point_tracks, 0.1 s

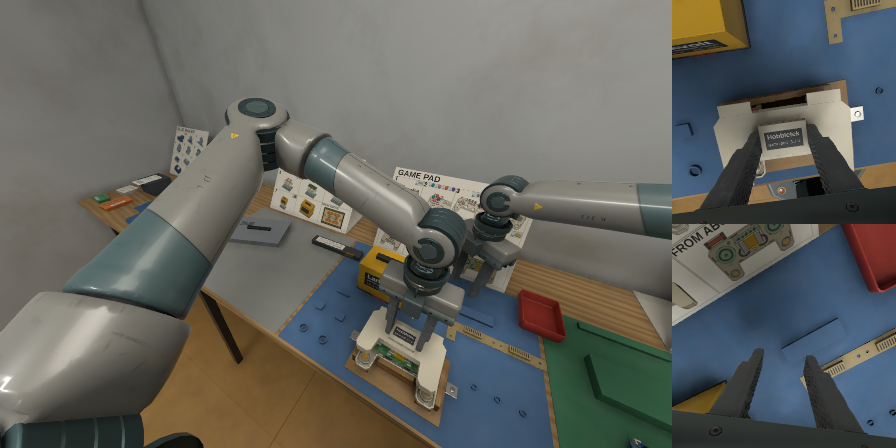R 338 158 591, 0 83 56, 35 52 -78, 49. L 145 233 471, 0 83 56, 83 31 -46, 55. Base. Camera 545, 0 -83 -56
0: (479.3, 248.2, 0.524)
1: (453.0, 273.8, 0.618)
2: (473.9, 293.1, 0.565)
10: (415.4, 297.2, 0.404)
11: (421.6, 343.6, 0.454)
12: (387.1, 324.4, 0.488)
base: (0.000, 0.000, 0.000)

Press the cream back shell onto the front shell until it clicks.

0: (479.0, 248.2, 0.524)
1: (452.9, 273.8, 0.618)
2: (473.8, 293.0, 0.565)
10: (417.1, 300.7, 0.407)
11: (423.0, 345.5, 0.458)
12: (389.5, 328.4, 0.489)
